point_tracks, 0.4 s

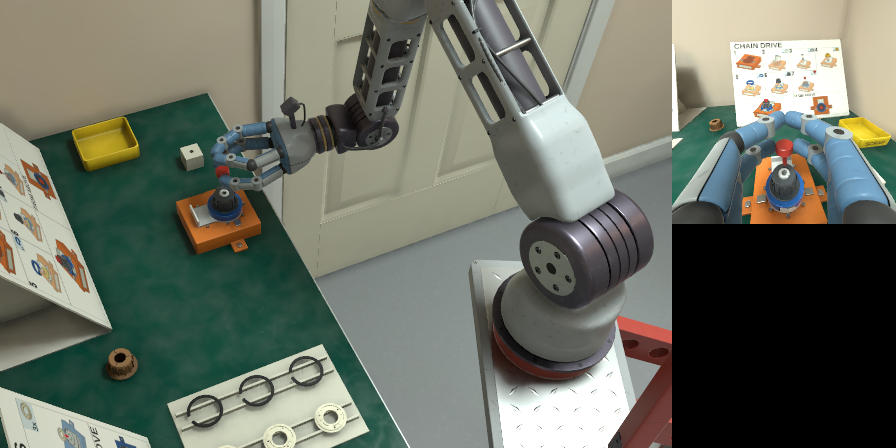R -180 -96 1395, -94 30 -15, -33 -74 59, 0, tips 19 -5 146, 18 8 146, -18 17 146, -18 -17 146. Camera 1165, 6 -63 -77
0: (293.5, 141.2, 1.413)
1: (223.5, 167.0, 1.389)
2: (220.3, 158.3, 1.401)
3: (0.019, -0.005, 0.146)
4: (0.018, 0.008, 0.146)
5: (-0.018, 0.017, 0.146)
6: (-0.018, -0.017, 0.146)

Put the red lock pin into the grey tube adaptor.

0: (295.9, 152.6, 1.433)
1: (225.9, 172.2, 1.397)
2: (222.7, 163.4, 1.409)
3: (0.019, -0.002, 0.145)
4: (0.018, 0.004, 0.145)
5: (-0.018, 0.012, 0.145)
6: (-0.018, -0.012, 0.144)
